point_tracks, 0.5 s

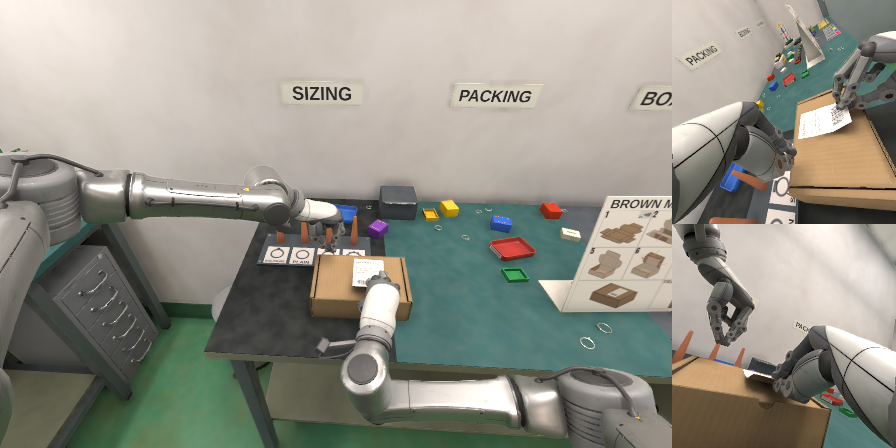R 84 142 697, 5 -4 100, 35 -94 -5, 0, tips 17 41 134, 26 53 135, 7 57 136, -11 46 60. L -13 55 764, 13 76 64, -92 33 -21, 0, tips 18 -43 132, 26 -53 135, 7 -54 134, -11 -45 65. Base. Head 9 37. Camera 1448, 0 -80 -60
0: (375.9, 300.1, 0.577)
1: (370.1, 288.9, 0.697)
2: (373.2, 280.9, 0.696)
3: (0.017, 0.041, 0.134)
4: (0.026, 0.053, 0.135)
5: (0.007, 0.057, 0.136)
6: (-0.011, 0.046, 0.060)
10: (322.4, 207.0, 0.687)
11: (326.1, 246.1, 0.762)
12: (333.4, 243.4, 0.766)
13: (0.018, -0.043, 0.132)
14: (0.026, -0.053, 0.135)
15: (0.007, -0.054, 0.134)
16: (-0.011, -0.045, 0.065)
base: (0.000, 0.000, 0.000)
head: (0.149, 0.645)

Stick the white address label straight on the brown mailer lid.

0: (376.8, 300.3, 0.576)
1: (370.1, 289.2, 0.697)
2: (373.1, 281.1, 0.696)
3: (0.013, 0.050, 0.131)
4: (0.025, 0.050, 0.134)
5: (0.007, 0.052, 0.133)
6: (-0.011, 0.046, 0.061)
10: (344.2, 213.8, 0.686)
11: (345.6, 252.3, 0.761)
12: (352.9, 249.5, 0.765)
13: (0.018, -0.045, 0.132)
14: (0.027, -0.055, 0.135)
15: (0.007, -0.053, 0.134)
16: (-0.011, -0.045, 0.064)
head: (0.148, 0.645)
